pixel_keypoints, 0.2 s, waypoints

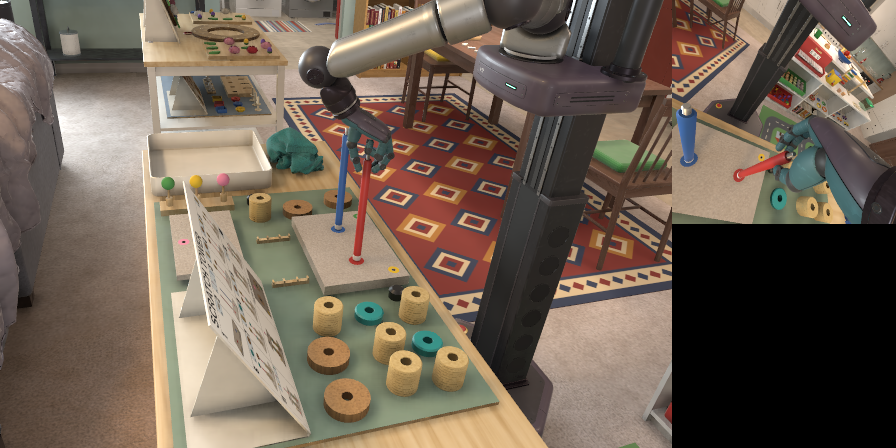R 64 -122 1178, -7 85 51, 99 -1 16, 19, tips 13 30 124, 24 64 125, 6 63 124, -10 43 56, -22 42 51. Base. Camera 773, 8 -86 -51

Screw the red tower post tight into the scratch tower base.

R535330499521415491538409508t502496500i500503500m500503500r500498507l501498505 B500500500
